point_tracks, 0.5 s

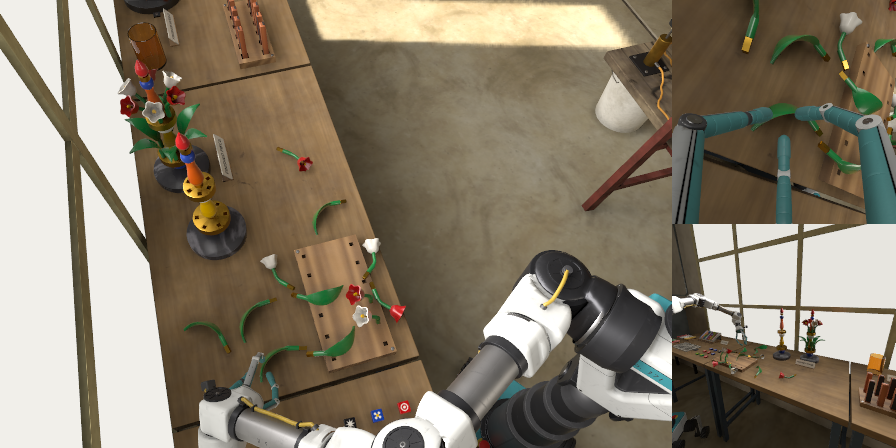R -171 332 1220, 10 -20 98, 92 -35 -16, 30, tips 0 -22 200, 19 10 200, -18 11 199. Base. Camera 1289, 1 -49 -87
0: (246.3, 395.9, 1.103)
1: (250.0, 372.2, 1.224)
2: (269.7, 365.4, 1.216)
3: (0.000, -0.022, 0.200)
4: (0.019, 0.010, 0.200)
5: (-0.018, 0.011, 0.199)
base: (0.000, 0.000, 0.000)

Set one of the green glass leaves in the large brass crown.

0: (250.8, 386.3, 1.141)
1: (253.9, 363.8, 1.262)
2: (273.2, 357.2, 1.254)
3: (0.000, -0.021, 0.200)
4: (0.019, 0.010, 0.199)
5: (-0.019, 0.011, 0.199)
